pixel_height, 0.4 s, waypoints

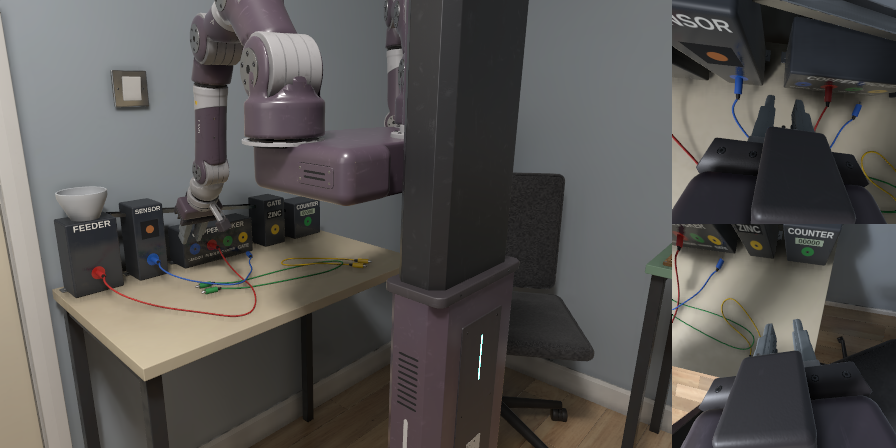R 50 272 1372, -52 82 24, 42 0 91, 26. L -359 351 1176, -39 80 45, 76 1 65, 27. Base. Camera 455, 0 26 96, 100 0 0

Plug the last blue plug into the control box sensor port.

R353187183 L241230085500521500500 B500500500
